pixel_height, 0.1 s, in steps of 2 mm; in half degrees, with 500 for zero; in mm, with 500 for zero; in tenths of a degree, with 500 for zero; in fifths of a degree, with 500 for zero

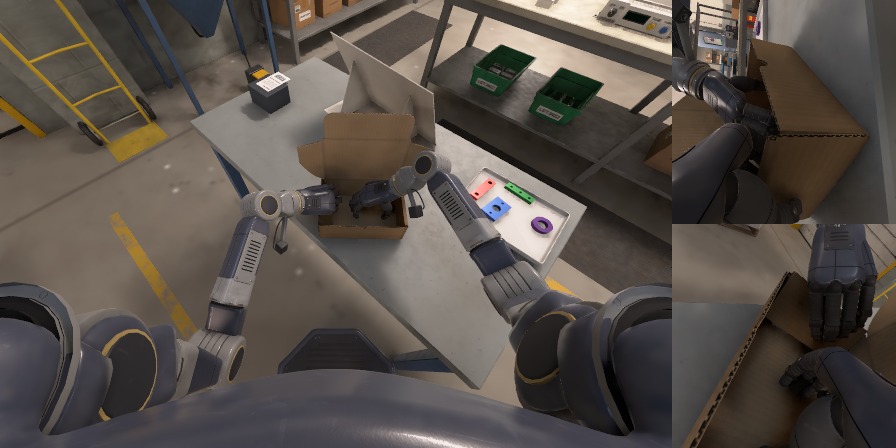R 102 637 394, 0 100 0, -99 0 12, 65, tips 15 6 124, 21 86 125, 4 86 125, -12 87 122, -28 89 109. L -34 606 416, 7 76 64, -100 7 3, 22, tips 15 -28 124, 21 -66 125, 4 -65 125, -12 -62 121, -28 -63 109. Base. Head 0 60. Camera 1454, 0 87 50, 100 0 0

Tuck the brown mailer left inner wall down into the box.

R369216404499500500499t500501500i500500501m500500501r500500500 L323203420501500500478t504472489i500515495m500507497r500500500l500499500 B500500500
